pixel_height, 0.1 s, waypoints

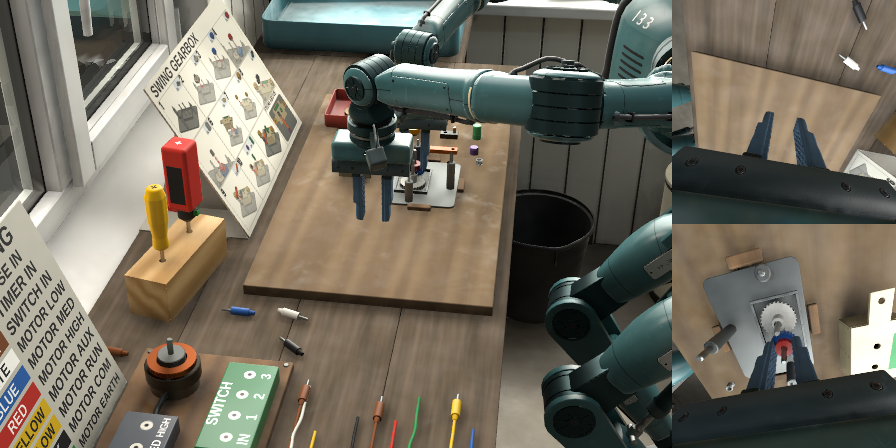R 115 918 1652, 0 100 0, -98 0 18, 21. L 35 831 1346, 1 100 0, -98 1 19, 27. Base. Camera 973, -1 54 84, 100 2 0

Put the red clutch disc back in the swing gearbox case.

R414160053500500500512 L373210142501499500500 B500499500
